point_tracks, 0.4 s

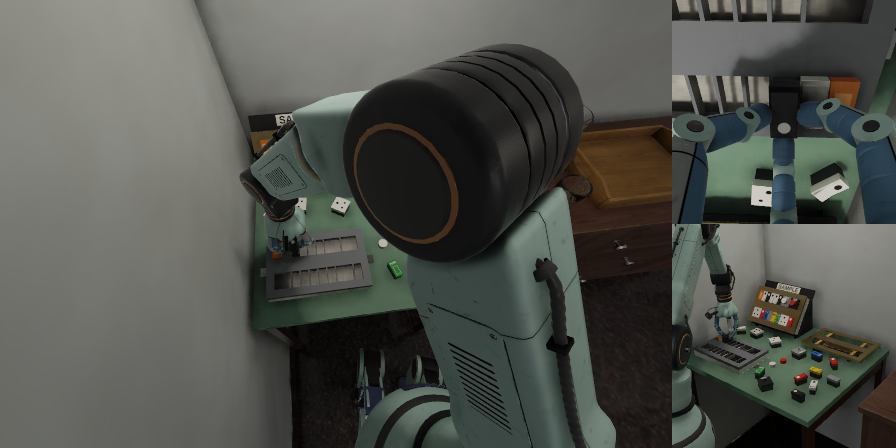R -111 45 671, 2 49 87, -93 -31 19, 20, tips 0 -18 146, 17 9 146, -14 8 146. Base. Camera 666, 0 -50 -87
0: (282.8, 216.9, 0.566)
1: (298.8, 243.2, 0.667)
2: (284.7, 238.1, 0.675)
3: (0.000, -0.018, 0.146)
4: (0.017, 0.009, 0.146)
5: (-0.014, 0.008, 0.146)
base: (0.000, 0.000, 0.000)

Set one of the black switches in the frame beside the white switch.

0: (282.9, 217.0, 0.567)
1: (300.8, 244.1, 0.667)
2: (282.9, 237.6, 0.677)
3: (0.000, -0.025, 0.147)
4: (0.023, 0.012, 0.146)
5: (-0.020, 0.011, 0.146)
